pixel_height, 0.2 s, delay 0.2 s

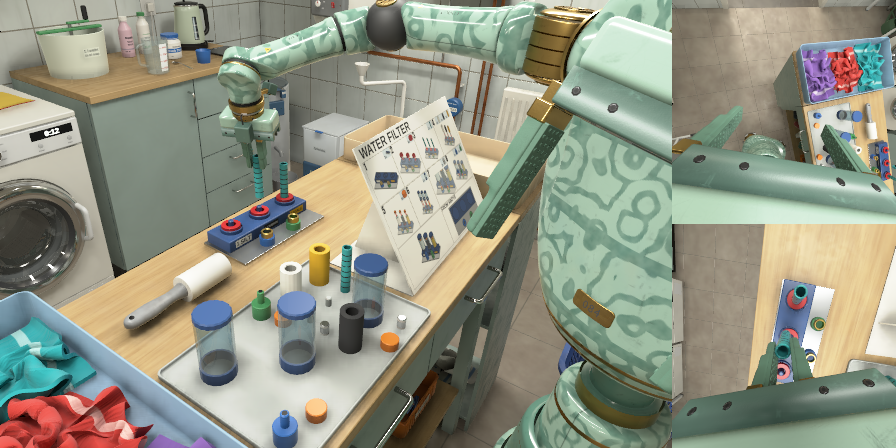R -159 436 994, 6 97 22, 97 -1 -22, 18. L 129 155 210, -41 91 -11, -52 -13 85, 110. Base. Camera 598, 1 51 86, 100 -3 0

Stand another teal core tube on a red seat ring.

R256163160500499501494 B500500500
